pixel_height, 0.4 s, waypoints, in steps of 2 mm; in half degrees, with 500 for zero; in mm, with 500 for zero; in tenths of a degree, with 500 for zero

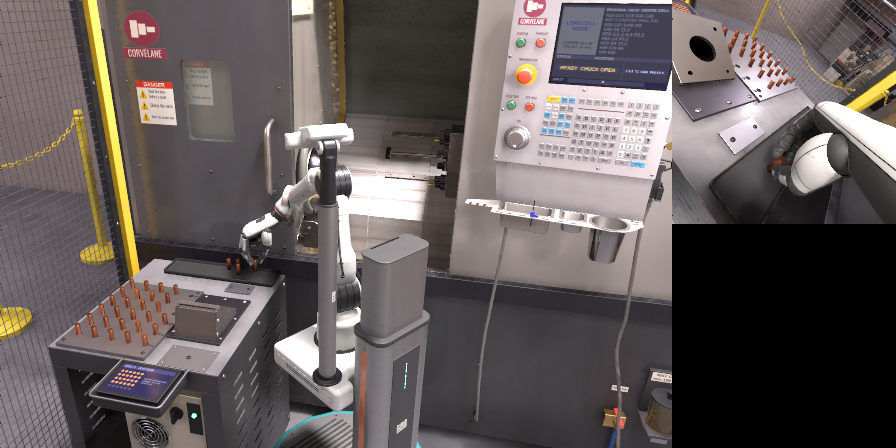R -304 938 1798, -8 100 0, -99 -8 -13, 6, tips 22 53 176, 34 80 178, 9 79 177, -14 57 87, -30 56 78. Base. Camera 1863, 0 40 92, 100 -1 0

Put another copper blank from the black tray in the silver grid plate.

R243255482501487497494t501512497i498493498m500495498r500502494l499502495
